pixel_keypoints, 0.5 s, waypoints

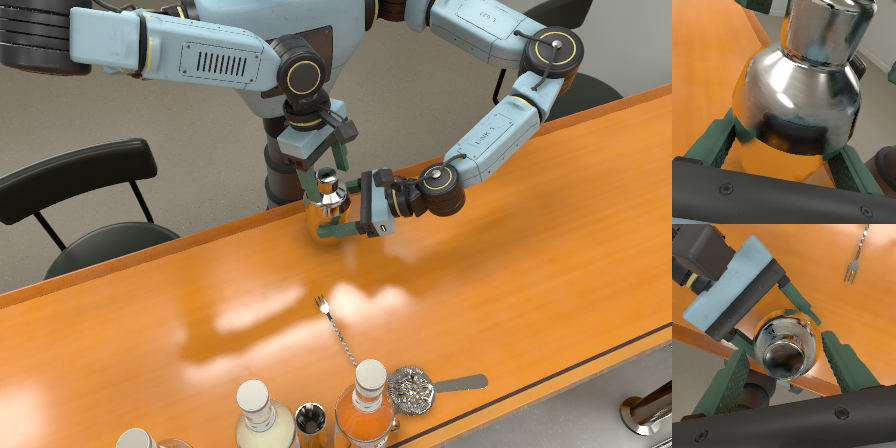R -13 -74 875, 20 67 71, -56 67 -48, 70. L -18 -21 953, -93 17 32, 5 -82 58, 76. Camera 1841, 1 -57 -82

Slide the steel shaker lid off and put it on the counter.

R474344500499418490482447511 L553463500491453497488512503
